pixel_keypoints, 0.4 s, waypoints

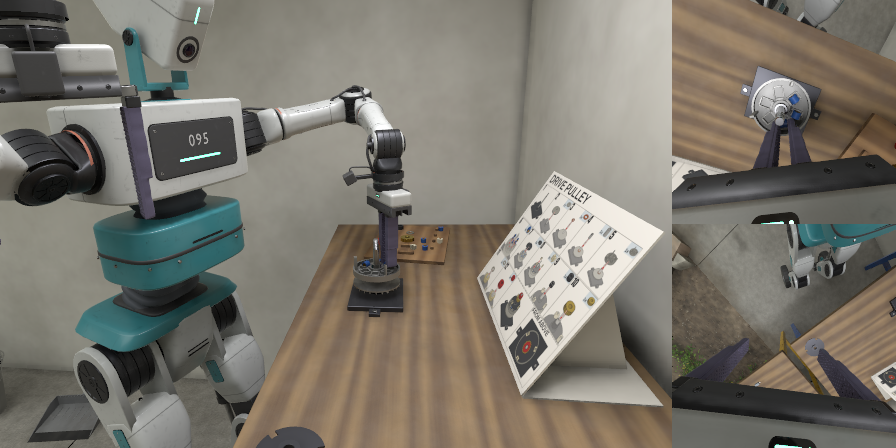R -270 -5 437, 5 95 31, 82 -22 53, 128. L 120 80 962, 5 95 30, -33 -27 91, 15. Camera 1273, -5 -95 -30

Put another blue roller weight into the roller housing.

R210312500 L551450490548524491555531491
